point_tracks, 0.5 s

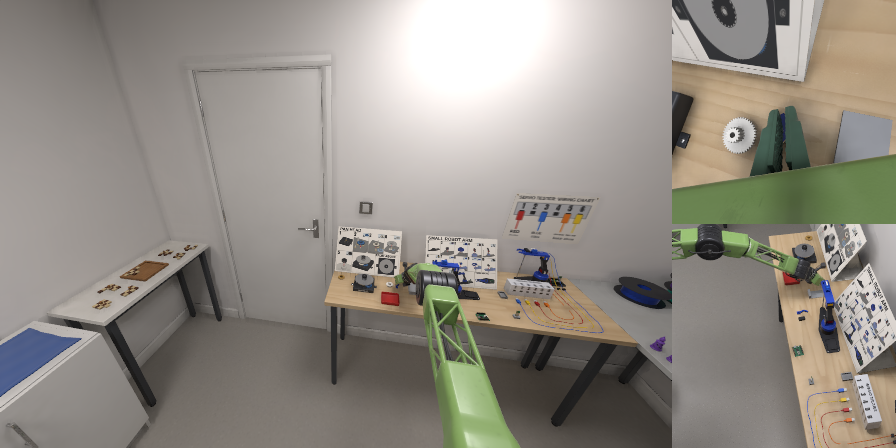R 383 363 1513, -18 40 90, 96 -11 24, 7. Base. Camera 970, 0 -91 -42
0: (404.3, 277.0, 1.406)
1: (394.0, 281.2, 1.510)
2: (397.8, 280.5, 1.516)
base: (0.000, 0.000, 0.000)

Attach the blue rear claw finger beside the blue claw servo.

0: (404.6, 275.6, 1.401)
1: (394.8, 279.9, 1.506)
2: (397.6, 279.3, 1.511)
